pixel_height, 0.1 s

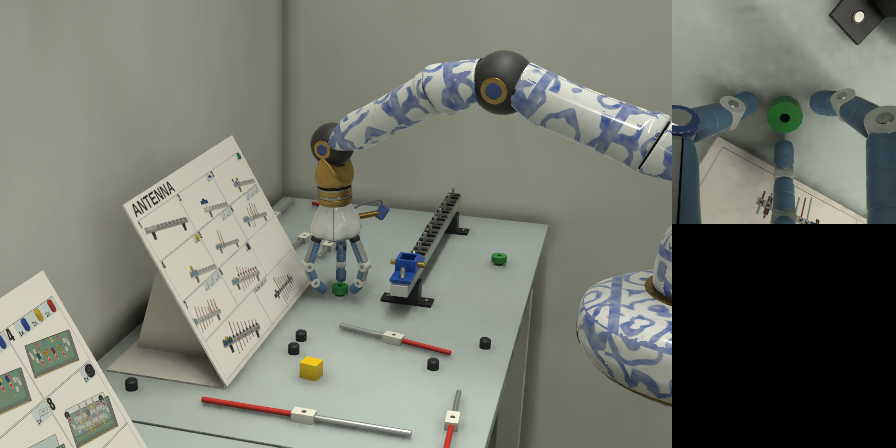R 18 689 1676, 6 100 2, -11 2 -99, 47, tips 0 -31 146, 28 16 147, -27 16 147. Base. Camera 713, 1 33 94, 100 -2 0

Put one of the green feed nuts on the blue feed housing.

R338283021500500500500i499499500m500499500 B500500500
